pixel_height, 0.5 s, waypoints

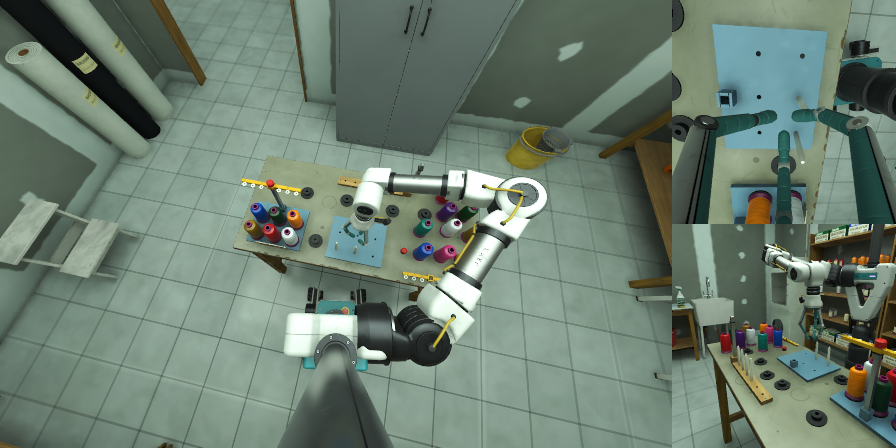R 85 896 293, -1 100 -5, -63 -5 -78, 22, tips 0 -17 200, 15 9 199, -15 9 199. Base. Camera 1037, 0 93 36, 100 0 0

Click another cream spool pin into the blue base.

R364191147505500499501t500500500i500500500m500500500 B500500500
